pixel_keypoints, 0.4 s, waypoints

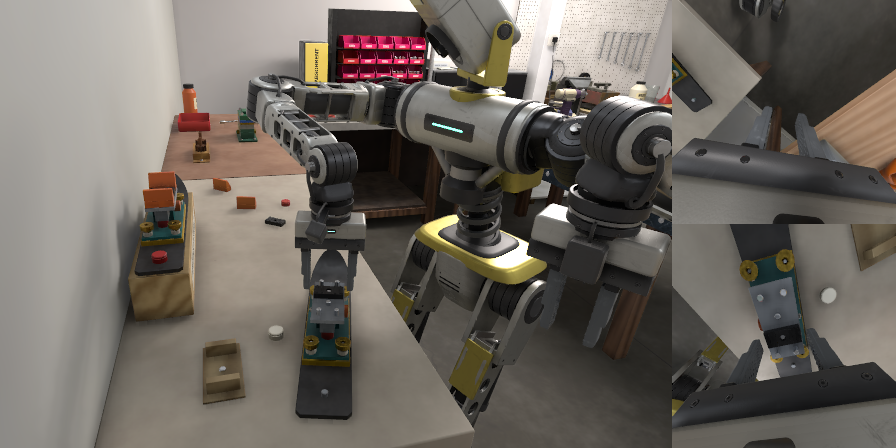R -13 98 775, -4 91 42, -100 -4 0, 62. L 255 109 495, -3 90 43, 75 31 -59, 34. Base. Camera 514, 3 -91 -42

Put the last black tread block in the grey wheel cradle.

R477440574499535566454531572 L762499499 B500500500
